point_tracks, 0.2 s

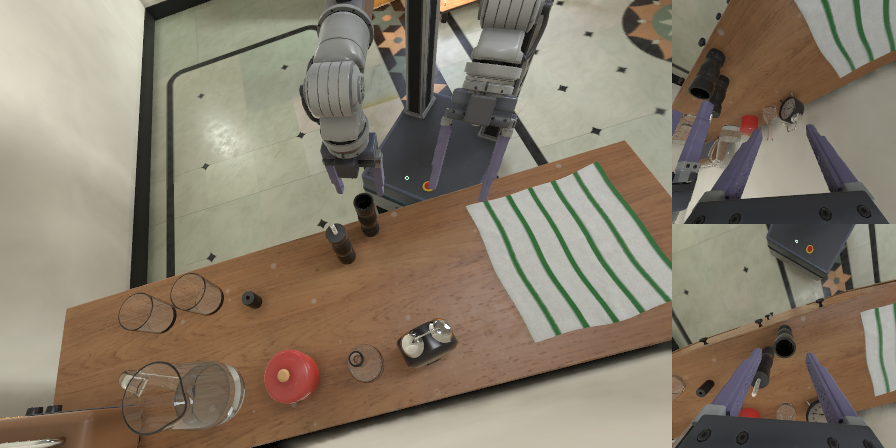R 44 -66 630, 19 41 89, 97 8 -25, 64. L 189 -57 524, -11 89 44, 90 28 -33, 64. Camera 723, -20 -42 -89
0: (348.5, 147.6, 0.523)
1: (336.7, 185.9, 0.640)
2: (381.3, 188.4, 0.619)
10: (481.1, 104.6, 0.471)
11: (486.1, 192.6, 0.510)
12: (430.4, 179.4, 0.537)

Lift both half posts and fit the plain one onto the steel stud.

0: (350.4, 154.4, 0.538)
1: (338.5, 190.7, 0.655)
2: (382.1, 193.3, 0.634)
10: (478.8, 112.2, 0.485)
11: (483.8, 197.6, 0.523)
12: (429.6, 184.5, 0.551)
